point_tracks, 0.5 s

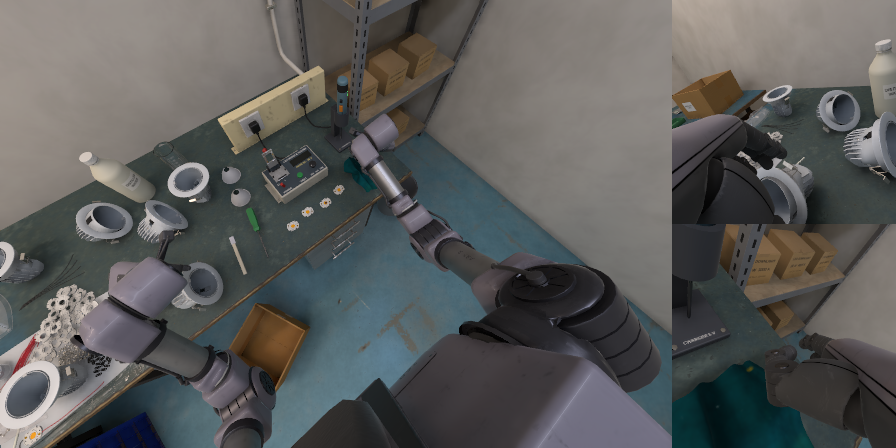R 128 -239 822, -16 46 87, 47 -74 48, 44, tips 48 86 79, 30 143 97, 5 147 107, -20 144 98, -43 115 94. L -419 106 527, -15 12 98, 99 -1 15, 96, tips 15 12 123, 26 -105 124, 5 -106 125, -16 -106 122, -40 -102 103. Base. Camera 1526, 0 -36 -93
0: (380.7, 130.9, 0.718)
1: (366.3, 163.2, 0.807)
2: (373.2, 152.6, 0.838)
3: (0.048, 0.086, 0.079)
4: (0.030, 0.143, 0.097)
5: (0.005, 0.147, 0.107)
6: (-0.020, 0.144, 0.098)
7: (-0.043, 0.115, 0.094)
10: (115.6, 272.9, 0.410)
11: (183.9, 267.2, 0.536)
12: (129.2, 269.0, 0.519)
13: (0.015, 0.012, 0.123)
14: (0.026, -0.105, 0.124)
15: (0.005, -0.106, 0.125)
16: (-0.016, -0.106, 0.122)
17: (-0.040, -0.102, 0.103)
base: (0.000, 0.000, 0.000)

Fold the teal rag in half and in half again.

0: (374.8, 151.7, 0.722)
1: (366.6, 176.7, 0.831)
2: (365.9, 160.7, 0.845)
3: (0.053, 0.089, 0.074)
4: (0.031, 0.143, 0.096)
5: (0.005, 0.153, 0.102)
7: (-0.044, 0.121, 0.087)
10: (115.8, 272.7, 0.410)
11: (184.0, 267.0, 0.536)
12: (129.4, 268.8, 0.519)
